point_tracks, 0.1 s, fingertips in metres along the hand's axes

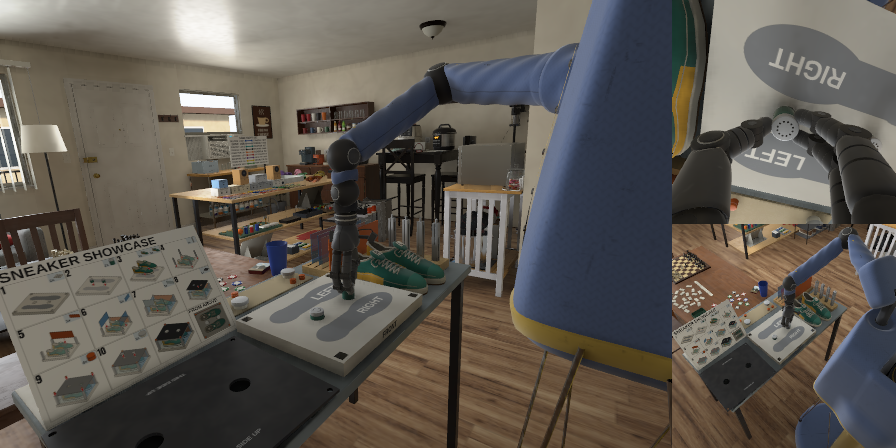R 34 171 1031, 4 97 22, -37 22 -90, 24, tips 0 -25 177, 15 22 178, -15 22 178. Base. Camera 476, -4 -97 -23
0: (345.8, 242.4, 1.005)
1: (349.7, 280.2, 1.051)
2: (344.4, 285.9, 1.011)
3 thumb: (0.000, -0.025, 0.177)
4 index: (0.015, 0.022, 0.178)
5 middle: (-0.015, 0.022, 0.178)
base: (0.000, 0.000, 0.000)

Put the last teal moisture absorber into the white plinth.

0: (346.0, 246.6, 1.007)
1: (349.0, 285.2, 1.047)
2: (345.6, 289.0, 1.021)
3 thumb: (0.000, -0.012, 0.172)
4 index: (0.015, 0.010, 0.174)
5 middle: (-0.015, 0.013, 0.175)
